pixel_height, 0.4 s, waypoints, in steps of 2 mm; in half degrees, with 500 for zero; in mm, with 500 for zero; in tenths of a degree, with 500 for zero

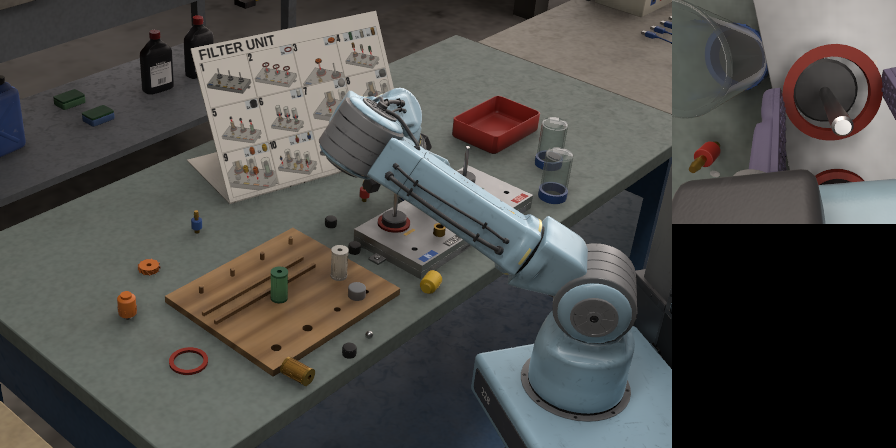R 196 997 1691, 34 87 36, 73 0 -69, 58. Base. Camera 1918, 2 55 84, 100 -4 0

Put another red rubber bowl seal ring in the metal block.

R418180459500500500490 B500500500
